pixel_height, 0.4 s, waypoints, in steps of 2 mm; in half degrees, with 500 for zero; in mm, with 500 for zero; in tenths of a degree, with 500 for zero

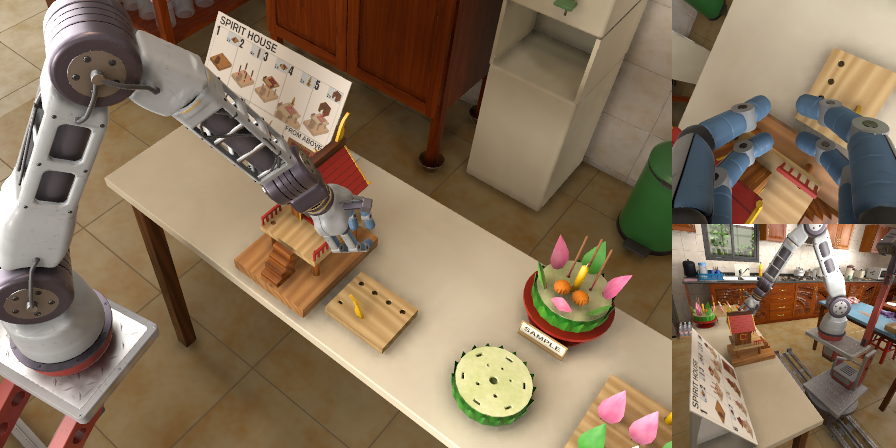R 52 1006 808, 49 85 20, -15 31 -94, 20, tips 18 -18 147, 18 18 147, -18 18 147, -18 -18 147. Base. Camera 1997, 0 77 64, 100 -1 0

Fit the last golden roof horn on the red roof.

R364285460476550513499t500500500i500500500m500500500r500500500 B500500500
